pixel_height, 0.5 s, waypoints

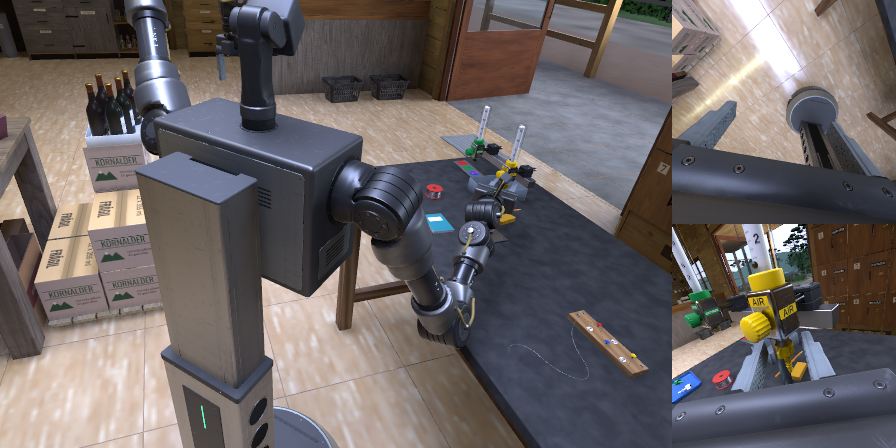R 524 587 1157, 55 0 84, 84 -1 -55, 41. L -273 386 1370, 0 100 0, 86 0 -50, 110. Base. Camera 820, 3 54 84, 100 -6 0

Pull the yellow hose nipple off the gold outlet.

R503185233500428500500 L237078435 B500500500
